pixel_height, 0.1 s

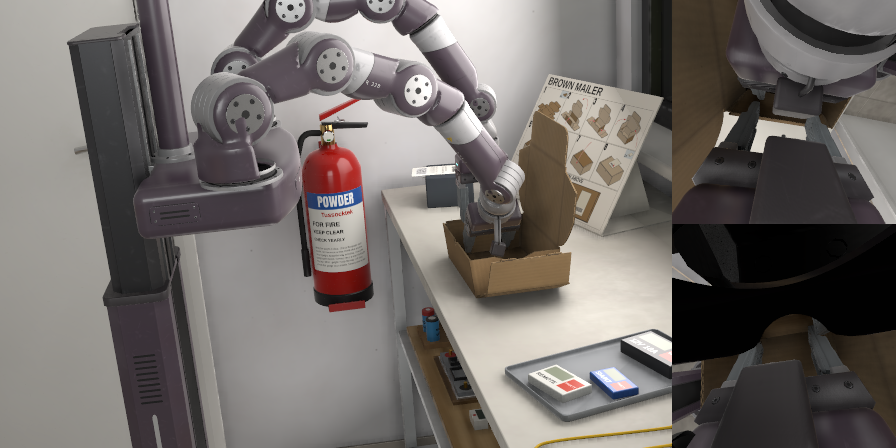R 237 643 1831, -6 73 68, 99 -1 10, 66. L 235 587 1841, 0 100 6, -99 0 -11, 67. Base. Camera 676, -3 30 95, 100 10 0

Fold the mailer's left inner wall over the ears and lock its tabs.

R486242027501500500500 L482219075495500499501 B500500500
